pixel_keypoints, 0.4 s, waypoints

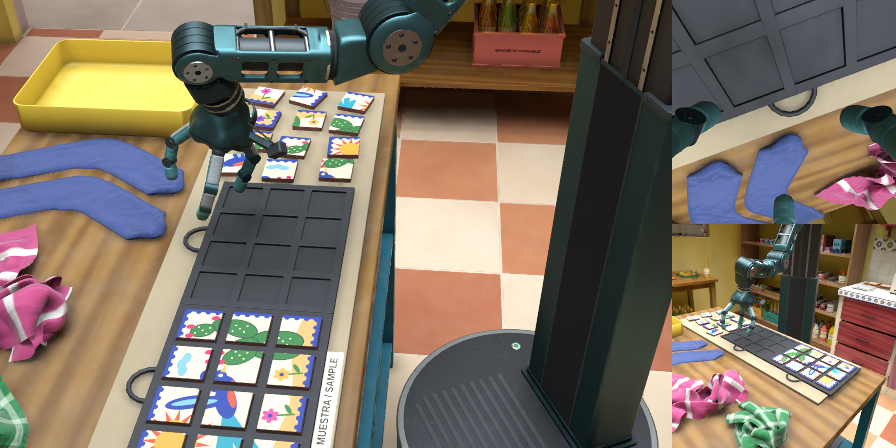R -197 -53 1301, -31 78 55, -77 13 -62, 100, tips 0 -62 153, 49 28 153, -49 28 153. Base. Camera 879, -3 -77 -64

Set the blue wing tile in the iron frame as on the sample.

R407302554418386551371408563t500513500i490493500m510493500 B500500500
